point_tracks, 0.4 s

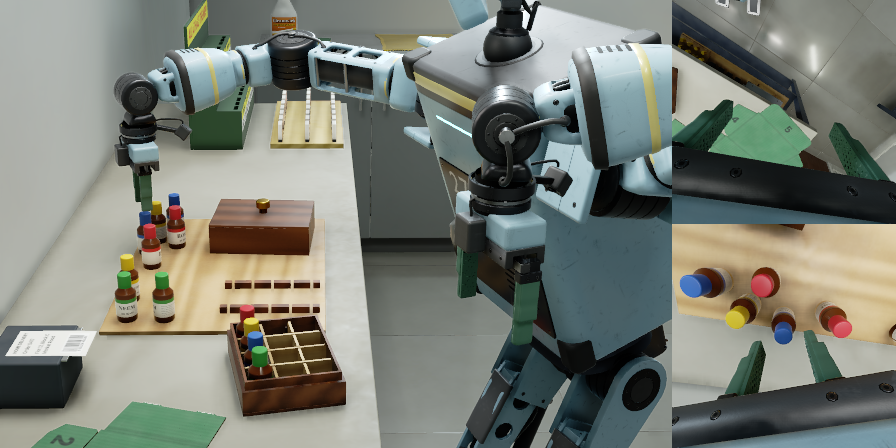R -370 -46 1870, 0 93 37, 39 34 -85, 45. L 172 93 1068, 0 93 37, 36 34 -87, 110. Base. Camera 761, 0 -93 -37
0: (138.2, 139.0, 1.825)
1: (138.9, 193.6, 1.897)
2: (146.4, 204.5, 1.842)
10: (499.1, 204.9, 1.024)
11: (523.4, 333.6, 1.011)
12: (464.1, 283.9, 1.124)
base: (0.000, 0.000, 0.000)

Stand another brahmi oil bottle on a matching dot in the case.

0: (139.6, 151.9, 1.837)
1: (140.1, 206.0, 1.908)
2: (147.6, 217.0, 1.852)
10: (498.8, 205.3, 1.024)
11: (523.0, 333.9, 1.011)
12: (463.8, 284.2, 1.124)
